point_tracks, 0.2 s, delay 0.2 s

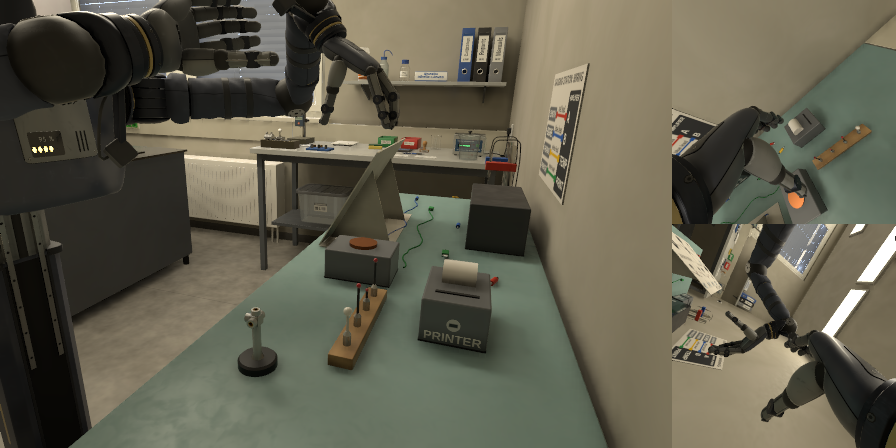R -95 -218 511, 95 -14 29, -32 -57 76, 96, tips 15 -12 123, 21 106 124, 4 106 125, -13 107 122, -28 104 102. L 33 -178 708, -2 96 29, -90 -15 41, 96, tips 15 12 123, 21 -106 124, 4 -106 125, -13 -107 122, -28 -104 102. Camera 1244, 2 -96 -29
0: (153.3, 47.6, 0.476)
1: (267.1, 57.8, 0.467)
2: (250.3, 35.0, 0.555)
3: (0.015, -0.012, 0.123)
4: (0.021, 0.106, 0.124)
5: (0.004, 0.106, 0.125)
6: (-0.013, 0.107, 0.122)
7: (-0.028, 0.104, 0.102)
10: (356.7, 42.4, 0.672)
11: (323.9, 117.3, 0.731)
12: (386.5, 120.3, 0.684)
13: (0.015, 0.012, 0.123)
14: (0.021, -0.106, 0.124)
15: (0.004, -0.106, 0.125)
16: (-0.013, -0.107, 0.122)
17: (-0.028, -0.104, 0.102)

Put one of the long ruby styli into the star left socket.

0: (170.5, 21.4, 0.430)
1: (267.1, 113.0, 0.449)
2: (293.8, 24.6, 0.478)
